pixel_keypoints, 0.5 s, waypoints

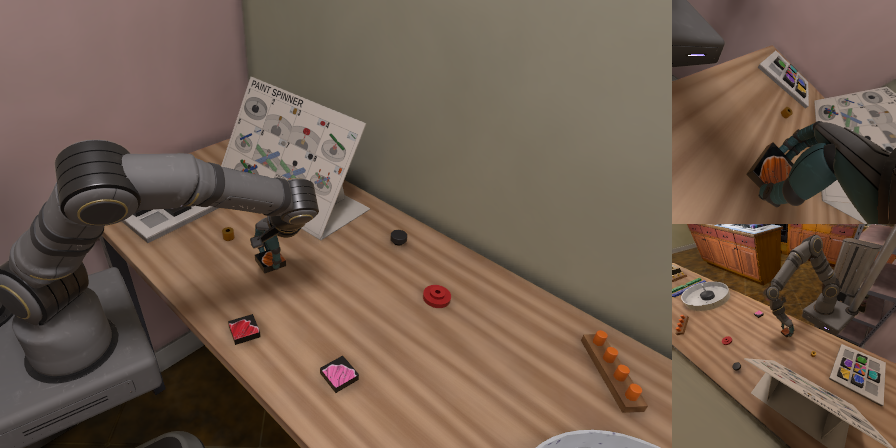R -134 66 996, -2 82 58, -52 -50 69, 44, tips 13 11 105, 17 67 105, 3 68 105. Base. Camera 1556, 2 -80 -60

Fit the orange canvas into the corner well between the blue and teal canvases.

R376407633379486626384469618t501516498i500490499m500494499
